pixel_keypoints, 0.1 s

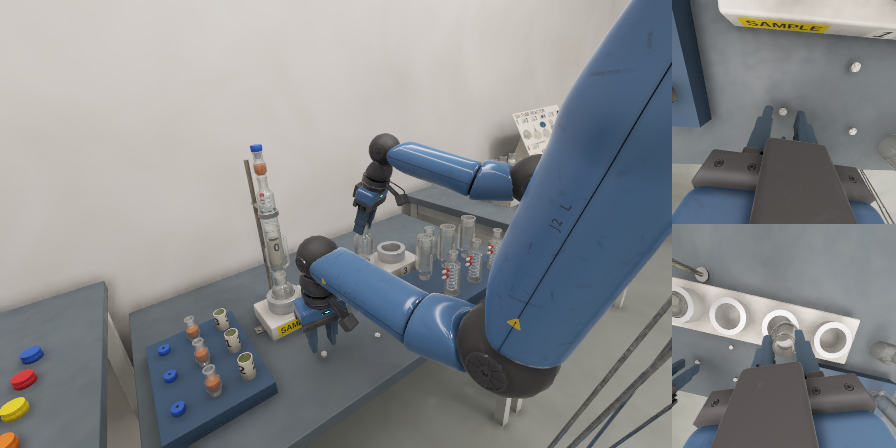R 73 6 887, -19 81 55, 55 -37 75, 31. L -29 248 688, 1 85 52, 89 -25 38, 33. Camera 533, -9 -92 -39

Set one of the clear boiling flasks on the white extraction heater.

R532450500518511503525503495 L483610500
